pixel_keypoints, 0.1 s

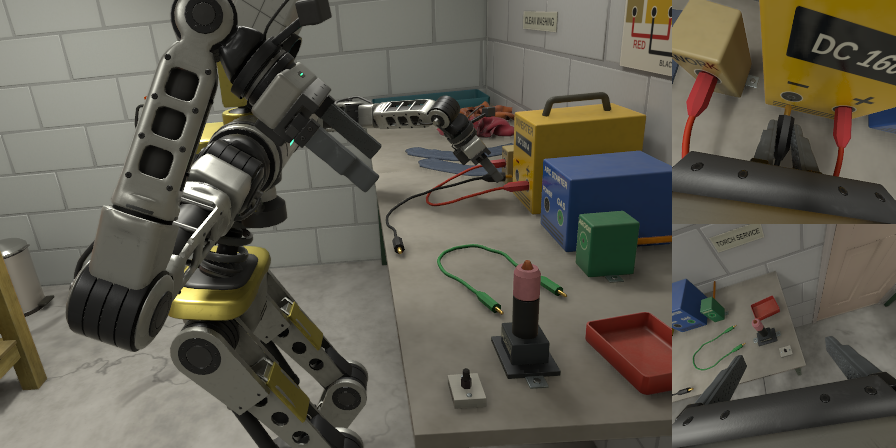R 32 -68 559, 77 62 17, -10 38 -92, 110. L 396 -121 1317, 67 69 26, -1 37 -93, 20. Base. Camera 480, -10 -92 -37

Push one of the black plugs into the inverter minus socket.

R440291500 L632372498662426505660423491 B500500500
